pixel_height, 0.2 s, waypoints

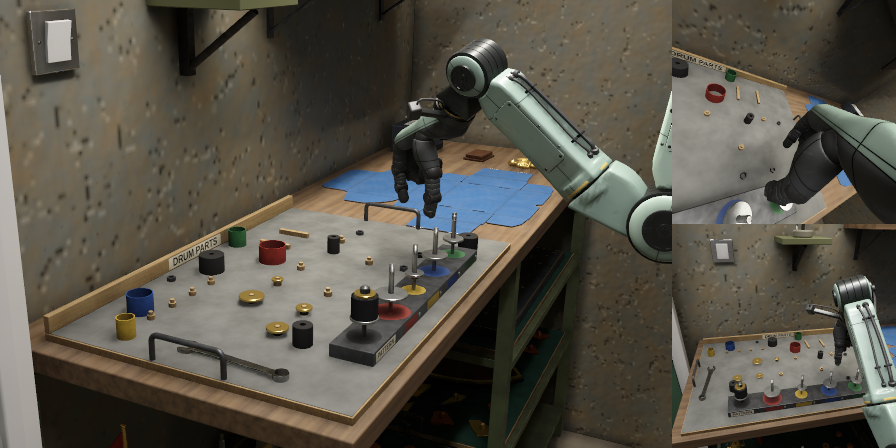R 138 385 1312, 1 100 0, -43 0 90, 42, tips 20 13 149, 20 96 150, 8 52 90, -13 48 80. Base. Camera 514, 0 31 95, 100 -1 0

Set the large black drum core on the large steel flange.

R384201126499482501492t500506500i500496500m500500499r500501500 B500500500
